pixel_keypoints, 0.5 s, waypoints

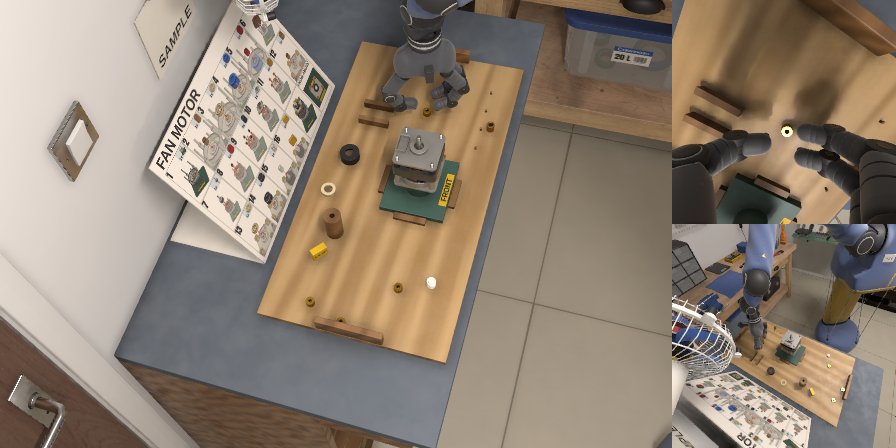R 172 -232 1592, 10 49 87, 98 -19 -1, 26, tips 0 -25 158, 15 23 160, -15 23 160. Base. Camera 1330, -10 -49 -87

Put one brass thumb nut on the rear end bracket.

R587276519575339518600331518t500500500i500500500m500500500 B500500500
